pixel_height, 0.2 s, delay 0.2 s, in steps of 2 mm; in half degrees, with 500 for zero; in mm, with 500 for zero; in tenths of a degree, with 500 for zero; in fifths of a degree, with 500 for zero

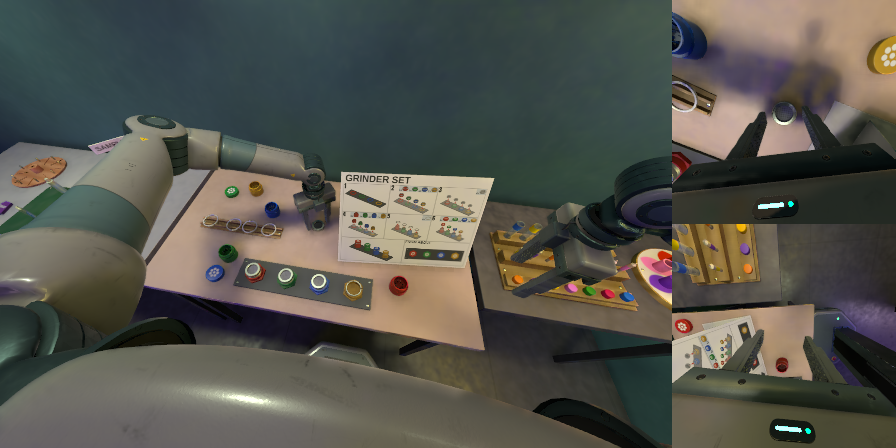R 402 465 189, 0 100 0, -38 0 -93, 74. L -70 687 484, 0 100 0, 90 0 44, 66. Base. Head 10 55. Camera 1517, 0 82 57, 100 0 0

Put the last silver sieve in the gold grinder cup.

R519273526500500500500 L317223409500500500500 B500500500
